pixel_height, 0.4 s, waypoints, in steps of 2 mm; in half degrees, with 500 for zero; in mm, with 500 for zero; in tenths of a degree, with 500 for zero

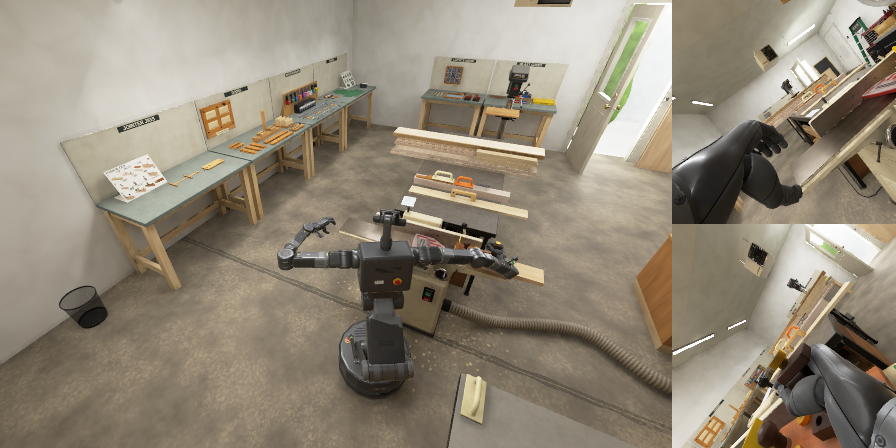R 997 1318 1545, -74 -17 65, 67 -10 74, 0, tips 15 48 119, 21 51 125, 4 43 121, -13 47 122, -29 52 109. L -46 1278 1682, 44 78 45, -54 62 -56, 57, tips 15 -11 125, 21 -83 125, 4 -83 126, -12 -84 122, -27 -85 109. Base. Camera 2289, -1 59 80, 100 1 0

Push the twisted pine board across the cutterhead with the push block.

R487243486499500502500t508539471i497469481m502493495l501499500 L330227506500500500501t500500500i501500500m500500500r500500500 B500500500
